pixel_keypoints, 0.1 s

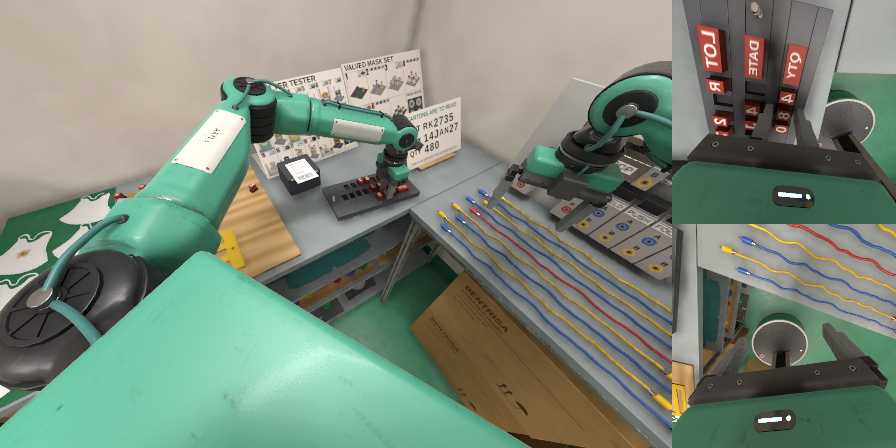R 373 -22 438, 0 63 78, 87 38 -31, 110. L 169 -109 753, 0 63 78, 37 72 -58, 32. Base. Head 29 51. Camera 560, 0 -63 -78

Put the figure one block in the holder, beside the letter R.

R739405500652465500727501500 L555398478552453481543438481 B500500500
